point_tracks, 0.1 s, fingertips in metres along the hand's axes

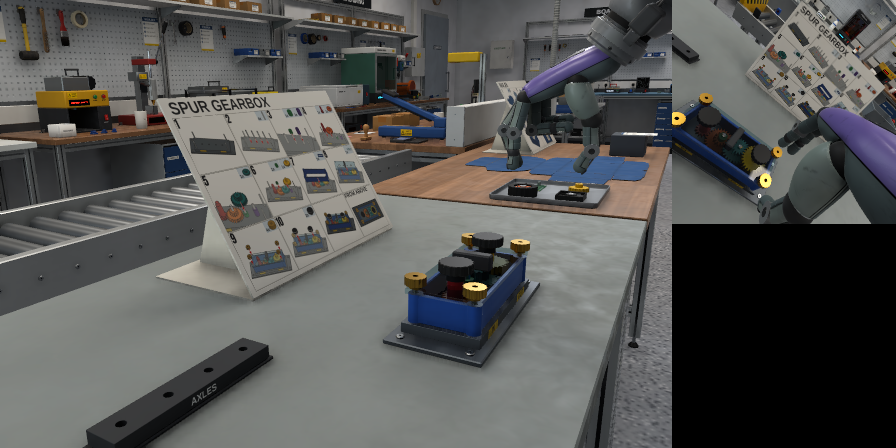R 253 -77 669, 2 97 25, -85 -12 52, 60, tips 15 10 121, 23 85 123, 7 85 122, -9 32 78, -18 32 70. Base. Camera 1137, -2 -97 -25
0: (553.2, 55.0, 0.638)
1: (581.4, 161.2, 0.648)
2: (511.8, 157.3, 0.690)
3 thumb: (0.015, 0.010, 0.121)
4 index: (0.023, 0.085, 0.123)
5 middle: (0.007, 0.085, 0.122)
6 ring: (-0.009, 0.032, 0.078)
7 little: (-0.018, 0.032, 0.070)
base: (0.000, 0.000, 0.000)

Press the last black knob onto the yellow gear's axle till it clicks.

0: (555.0, 53.0, 0.637)
1: (583.8, 159.4, 0.646)
2: (513.6, 155.9, 0.688)
6 ring: (-0.009, 0.031, 0.078)
7 little: (-0.018, 0.033, 0.071)
